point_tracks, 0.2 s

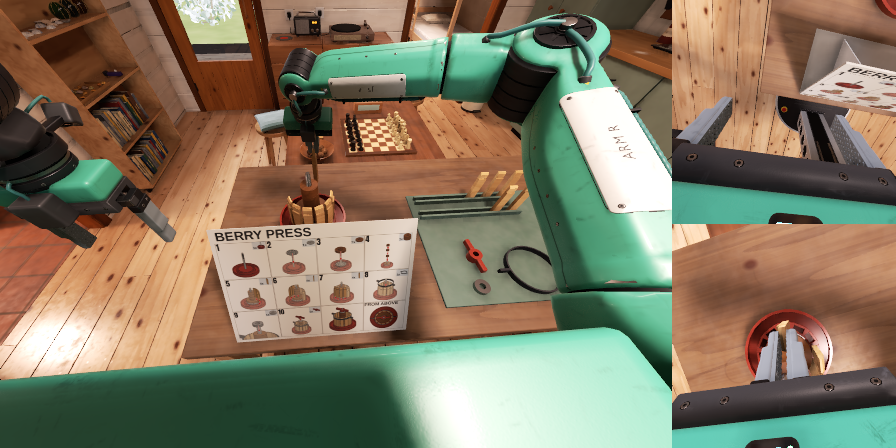R -63 -214 625, 2 31 95, 100 2 -2, 7. L -320 18 341, 0 62 79, 100 -7 5, 110. Base. Camera 617, 0 -61 -79
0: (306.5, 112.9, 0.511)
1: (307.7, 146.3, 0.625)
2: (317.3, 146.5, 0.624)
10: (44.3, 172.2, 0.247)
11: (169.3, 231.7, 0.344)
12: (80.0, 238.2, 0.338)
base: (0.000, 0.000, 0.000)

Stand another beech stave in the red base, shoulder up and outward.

0: (282.3, 128.2, 0.510)
1: (289.0, 158.6, 0.625)
2: (296.2, 158.8, 0.624)
10: (44.4, 172.3, 0.246)
11: (169.4, 231.7, 0.344)
12: (79.9, 238.2, 0.337)
